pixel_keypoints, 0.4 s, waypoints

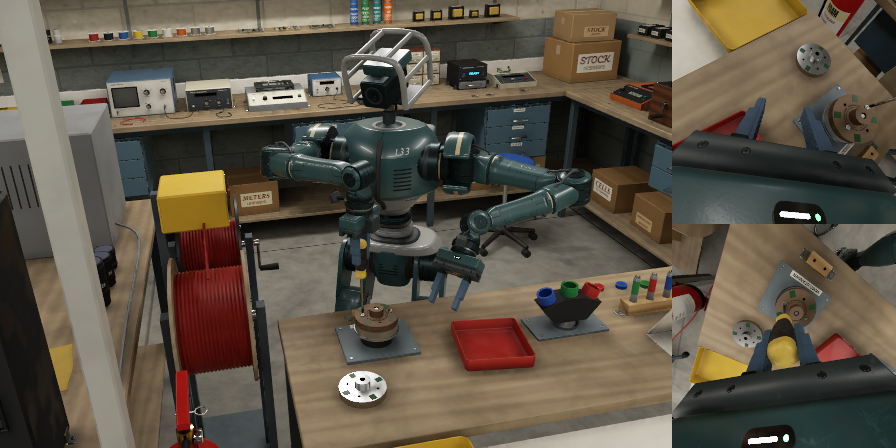R 59 79 1529, 4 91 42, 56 -36 75, 29. L 258 185 1508, -40 89 -21, -79 -23 56, 50. Base. Camera 962, -3 -91 -42

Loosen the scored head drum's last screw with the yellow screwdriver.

R523479501520547512529546489 B500500500
